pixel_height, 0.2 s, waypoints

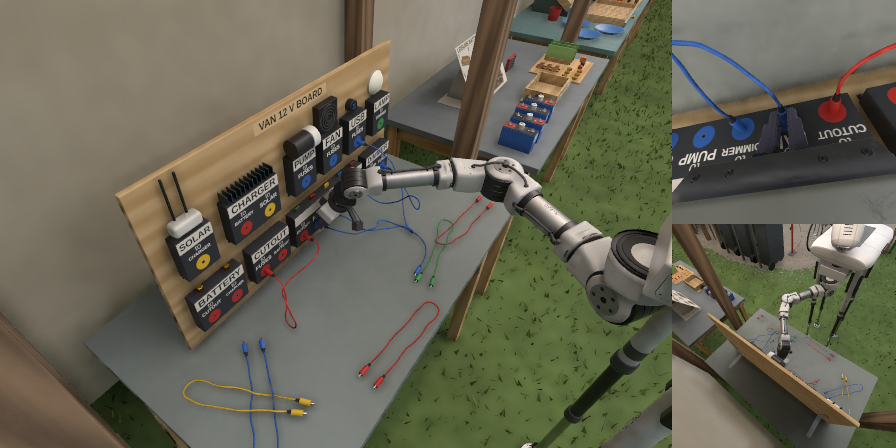R -48 838 901, -39 88 29, -59 0 -81, 11. Base. Camera 946, -1 68 73, 100 1 0

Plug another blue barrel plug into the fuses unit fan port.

R322221109501501500518 B500500500
